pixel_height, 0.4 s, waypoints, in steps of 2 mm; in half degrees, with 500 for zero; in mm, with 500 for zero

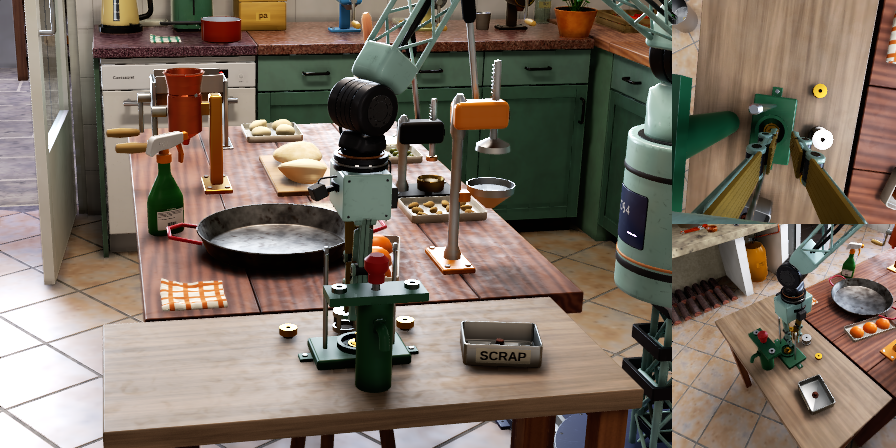R 45 718 1761, -1 100 0, -19 0 98, 25. Camera 1562, 0 31 95, 100 -1 0

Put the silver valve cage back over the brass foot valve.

R346287421500500499532
